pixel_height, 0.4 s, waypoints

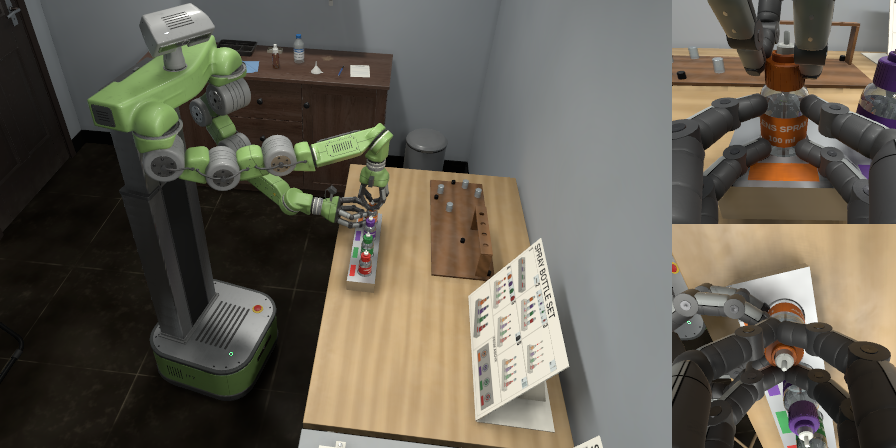R 144 1136 1447, -1 100 -2, 95 0 -32, 0, tips 19 -8 145, 18 2 141, -18 7 145, -18 -6 146. L 121 1185 1450, 99 10 -13, -13 0 -99, 22, tips 19 18 145, 18 -20 146, -18 -17 145, -18 17 145. Base. Camera 1254, 1 65 76, 100 -2 0

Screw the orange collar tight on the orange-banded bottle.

R372203117500500500500t499502496i500499499m500490494r500509493 L364214068500500500498t500501500i500501499m500500499r500500499 B500500500
